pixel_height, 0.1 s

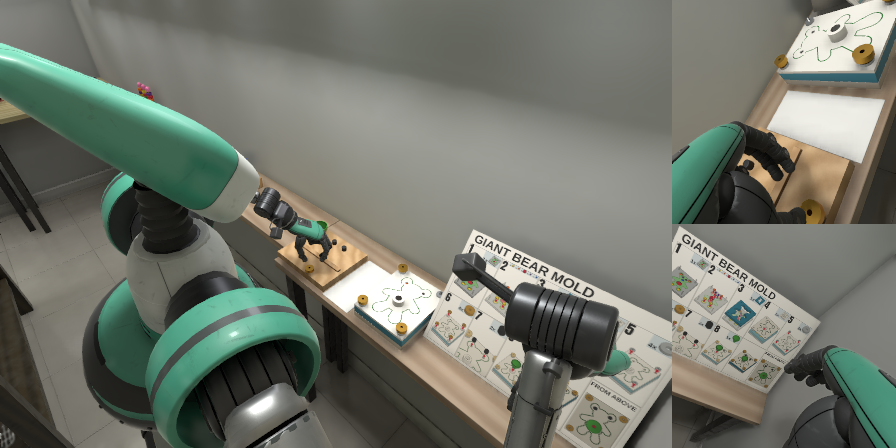R 247 440 259, 0 100 0, 83 0 55, 96, tips 15 -12 123, 21 106 124, 4 106 125, -13 107 122, -28 104 102. L -89 726 811, 1 100 1, -99 1 -14, 34, tips 15 -22 125, 24 -71 125, 6 -71 125, -10 -40 66, -21 -39 60. Base. Camera 810, -2 60 80, 100 3 0

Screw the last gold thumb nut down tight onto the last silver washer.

R545375369 L307261061499509501501t500500500i500500500m500500500r500500500l500500500 B500500500
